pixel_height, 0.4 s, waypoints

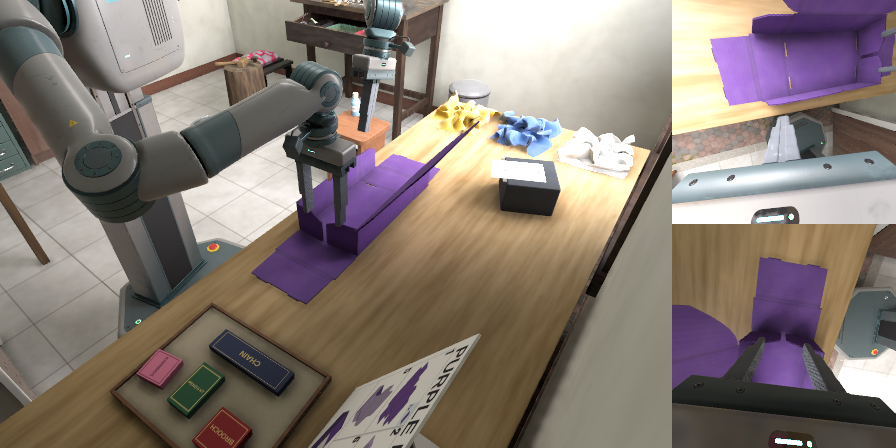R -43 532 687, 0 100 0, -81 0 59, 70. L 52 499 988, -18 95 -25, -57 -31 -77, 0. Base. Camera 617, -2 63 77, 100 4 0

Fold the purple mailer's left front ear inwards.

R323214078500500500501 L365153048500500500501 B500500500
